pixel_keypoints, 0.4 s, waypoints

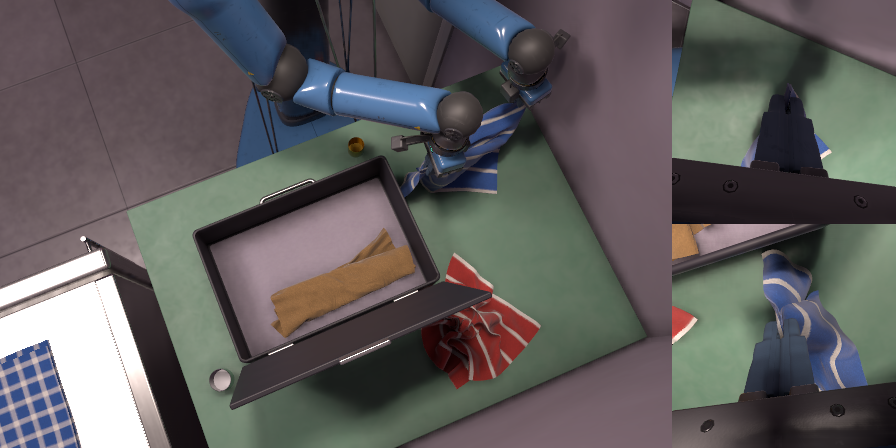R 191 -113 1240, -5 29 96, -30 -92 26, 4. L 378 -256 1276, 21 16 96, 54 80 -25, 3. Base. Camera 1339, 0 -22 -97

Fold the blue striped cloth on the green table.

R603372517591412517588401515 L682274518680310517675302516 B500500500
